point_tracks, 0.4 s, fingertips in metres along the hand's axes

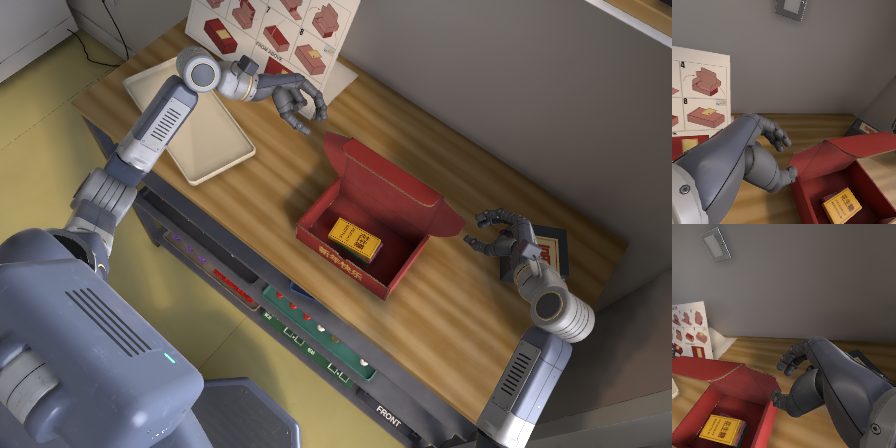R 255 11 979, -66 -15 74, 60 -70 39, 30, tips 14 24 124, 24 70 125, 6 69 125, -10 40 66, -21 39 59. L -46 -200 1058, 57 71 41, -59 70 -40, 30, tips 14 -25 124, 23 -70 126, 6 -70 125, -10 -41 66, -21 -39 59. Base. Camera 1889, 8 -44 -89
0: (538.4, 240.8, 0.891)
1: (469.3, 239.1, 0.969)
2: (483.2, 219.6, 0.989)
3 thumb: (0.014, 0.024, 0.124)
4 index: (0.024, 0.070, 0.125)
5 middle: (0.006, 0.069, 0.125)
6 ring: (-0.010, 0.040, 0.066)
7 little: (-0.021, 0.039, 0.059)
10: (273.8, 69.5, 1.009)
11: (303.5, 128.6, 1.048)
12: (319.2, 112.5, 1.068)
13 thumb: (0.014, -0.025, 0.124)
14 index: (0.023, -0.070, 0.126)
15 middle: (0.006, -0.070, 0.125)
16 ring: (-0.010, -0.041, 0.066)
17 little: (-0.021, -0.039, 0.059)
base: (0.000, 0.000, 0.000)

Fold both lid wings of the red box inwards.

0: (528.5, 232.7, 0.913)
1: (463.0, 230.3, 0.994)
2: (473.9, 214.8, 1.010)
3 thumb: (0.015, 0.028, 0.124)
4 index: (0.024, 0.065, 0.125)
5 middle: (0.006, 0.064, 0.125)
10: (285.0, 76.9, 1.023)
11: (315.7, 133.2, 1.065)
12: (327.9, 120.3, 1.081)
13 thumb: (0.015, -0.029, 0.124)
14 index: (0.023, -0.063, 0.126)
15 middle: (0.006, -0.066, 0.125)
16 ring: (-0.010, -0.040, 0.065)
